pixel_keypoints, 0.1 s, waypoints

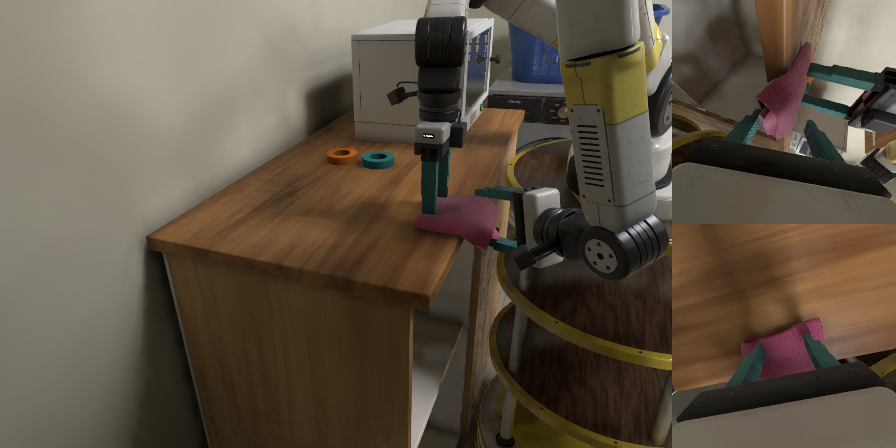R 175 -45 890, 5 89 44, 42 -42 80, 66. L 257 -13 862, -36 -14 92, -16 -96 -21, 73. Camera 1306, -5 -89 -45

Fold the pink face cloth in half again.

R597362504588476504602447504 L699509501646441496650534504
